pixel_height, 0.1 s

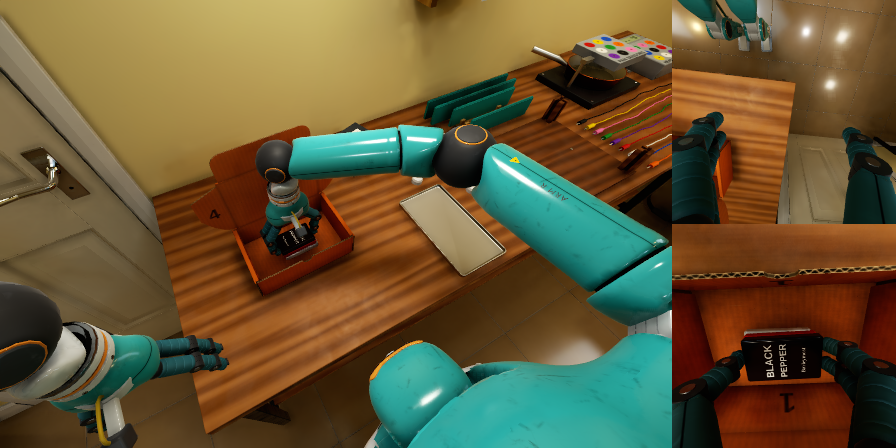R -104 584 376, 0 100 -1, -87 -1 -50, 80, tips 0 -50 146, 12 47 147, -12 47 146. L -231 436 52, 1 100 -1, -85 0 -52, 126, tips 0 75 146, 12 -74 147, -12 -74 147. Base. Camera 631, -1 82 58, 100 1 0

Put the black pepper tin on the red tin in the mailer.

R294237045500500500485t500505500i500496500m500496500 L161386194t500500500i500500500m500500500
